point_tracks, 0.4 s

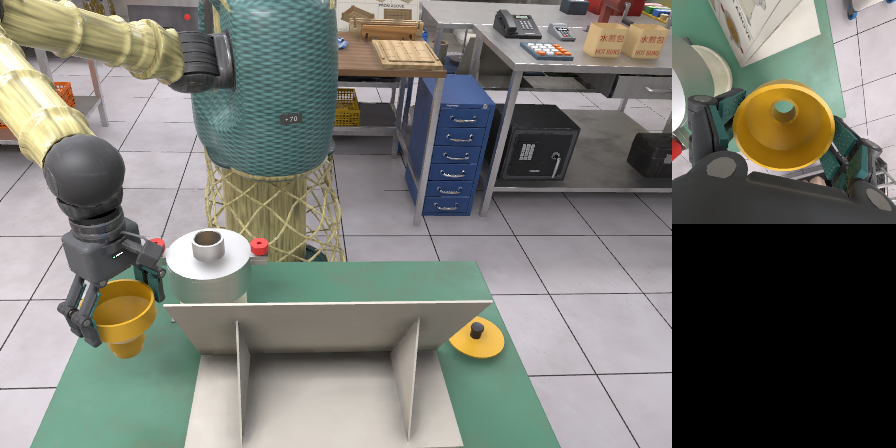R -312 127 756, -5 83 56, -55 45 -71, 98. Camera 728, 5 -82 -57
0: (102.7, 244.2, 0.688)
1: (151.5, 289.2, 0.797)
2: (82.7, 335.4, 0.714)

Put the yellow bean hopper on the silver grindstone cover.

0: (122.9, 159.4, 0.709)
1: (166.6, 216.0, 0.814)
2: (104.6, 248.2, 0.741)
